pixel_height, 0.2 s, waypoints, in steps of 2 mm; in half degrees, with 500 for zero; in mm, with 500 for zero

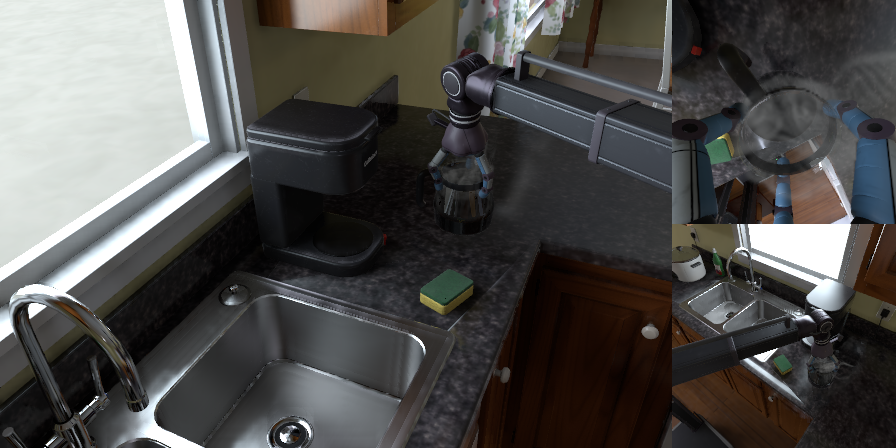R 235 629 1112, 7 98 17, 99 -9 11, 93, tips 0 -53 146, 50 28 147, -47 26 147. Camera 1705, -3 55 84, 100 6 0

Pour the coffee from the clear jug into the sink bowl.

R452194538500490500486t500535492i455472485m544476485
